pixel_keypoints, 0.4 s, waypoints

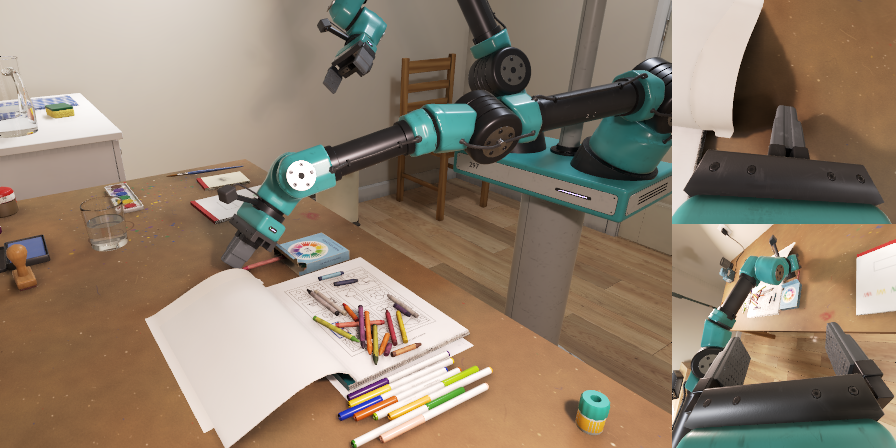R 22 -348 1188, -30 77 -56, -67 25 70, 94. L -188 65 931, -57 82 -5, -56 -34 76, 0. Camera 472, -1 -91 -41

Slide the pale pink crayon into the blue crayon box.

R522233500 L436470503401549510405556510
